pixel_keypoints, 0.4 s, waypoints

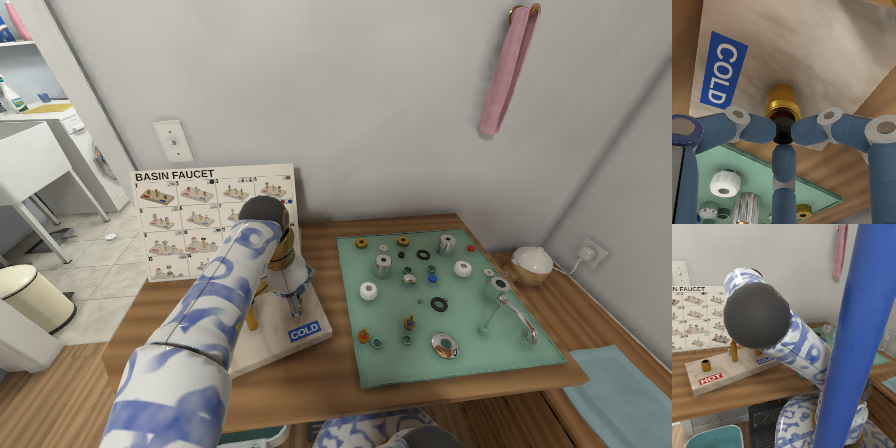R -93 166 575, 7 69 72, -30 -67 68, 13, tips 0 -15 133, 12 7 132, -12 7 132. Base. Camera 570, 0 -78 -62

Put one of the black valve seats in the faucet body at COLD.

R447567515460617519458606503t500502499i496499498m504498497 B500500500
